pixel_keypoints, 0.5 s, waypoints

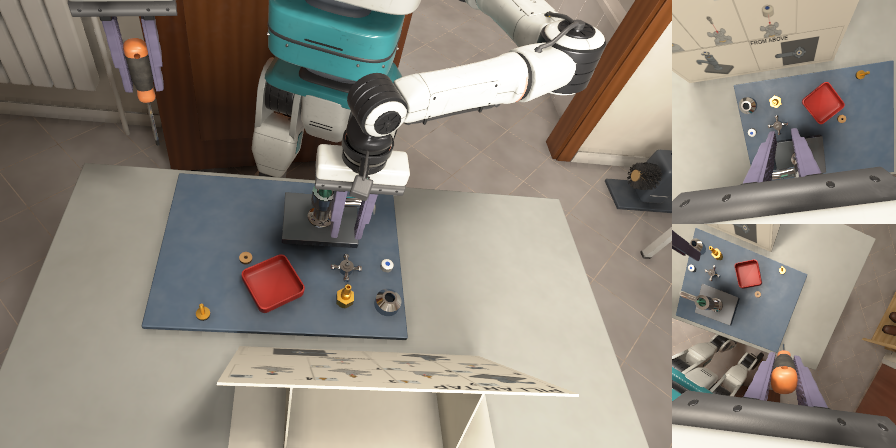R -293 -218 747, -12 60 79, -97 11 -23, 32. L 18 8 816, -13 60 79, -99 -7 -11, 28. Base. Camera 811, 12 -59 -79

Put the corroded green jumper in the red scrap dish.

R291174500315285495300285505 L501357592477430582506433582
